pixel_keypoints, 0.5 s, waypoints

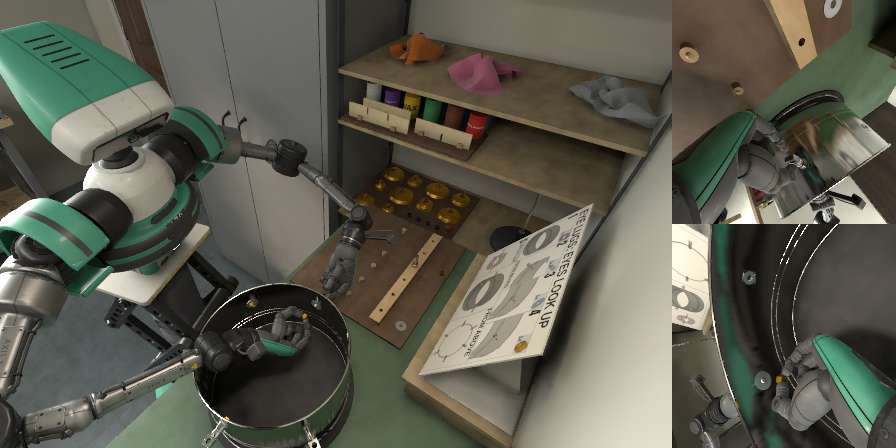R -71 210 847, 51 -58 64, 51 80 32, 3, tips 18 33 107, 18 57 108, 6 45 62, -10 43 56, -22 42 51. L -16 164 899, -50 44 -74, 0 -86 -51, 10, tips 15 -29 124, 15 -64 125, 6 -43 74, -9 -40 66, -21 -39 59. Base. Camera 833, 0 -73 -68

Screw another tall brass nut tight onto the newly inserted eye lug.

R437697500467630501470637498t500505498i502493496m500499501r500500500l501499501 L513565493490594489490612491t500502500i500497500m500500500r499500500l500500500 B500500500
